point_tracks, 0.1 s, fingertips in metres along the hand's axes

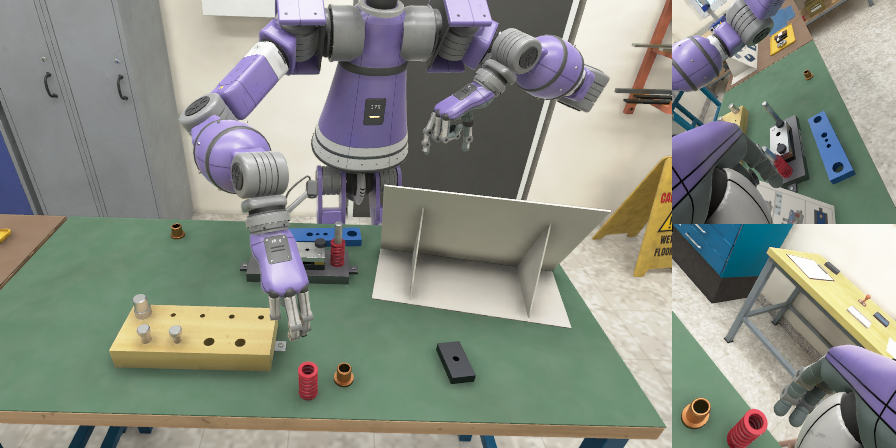R -69 141 700, -3 83 55, 34 53 -78, 54, tips 15 12 125, 24 81 126, 6 81 125, -10 41 66. L 234 -164 956, -3 84 55, 97 -11 22, 52, tips 15 -1 125, 15 -92 126, 7 -44 75, -10 -41 66. Base. Camera 632, 3 -84 -55
0: (288.2, 252.2, 0.633)
1: (284.6, 298.2, 0.728)
2: (297.0, 330.6, 0.671)
3 thumb: (0.015, 0.012, 0.125)
4 index: (0.024, 0.081, 0.126)
5 middle: (0.006, 0.081, 0.125)
6 ring: (-0.010, 0.041, 0.066)
10: (455.0, 89.3, 0.890)
11: (460.4, 144.4, 0.964)
12: (429.6, 147.0, 0.948)
13 thumb: (0.015, -0.001, 0.125)
14 index: (0.015, -0.092, 0.126)
15 middle: (0.007, -0.044, 0.075)
16 ring: (-0.010, -0.041, 0.066)
base: (0.000, 0.000, 0.000)

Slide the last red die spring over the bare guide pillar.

0: (298.6, 270.0, 0.620)
1: (297.1, 314.0, 0.716)
2: (302.5, 350.0, 0.656)
10: (455.1, 89.3, 0.890)
11: (460.6, 144.4, 0.964)
12: (429.7, 146.9, 0.948)
